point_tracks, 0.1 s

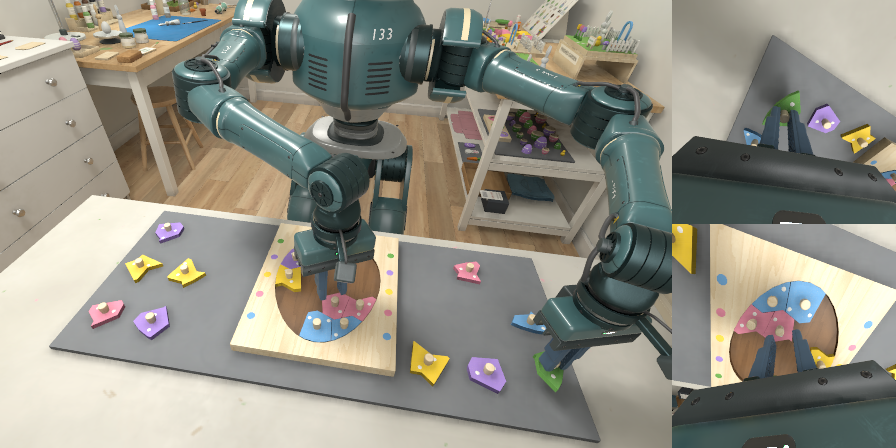R -7 106 581, -5 76 65, -93 20 -30, 24. L 314 194 503, -5 76 65, -99 5 -14, 12. Base. Camera 529, 4 -76 -65
0: (334.4, 233.4, 0.503)
1: (343.5, 284.0, 0.587)
2: (318.2, 290.9, 0.574)
10: (599.7, 307.8, 0.426)
11: (544.6, 360.1, 0.501)
12: (565.2, 357.7, 0.505)
base: (0.000, 0.000, 0.000)

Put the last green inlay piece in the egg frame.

0: (312.3, 221.7, 0.500)
1: (324.9, 274.8, 0.584)
2: (298.6, 280.2, 0.572)
10: (564.1, 278.2, 0.439)
11: (519.9, 333.9, 0.514)
12: (531.2, 330.5, 0.519)
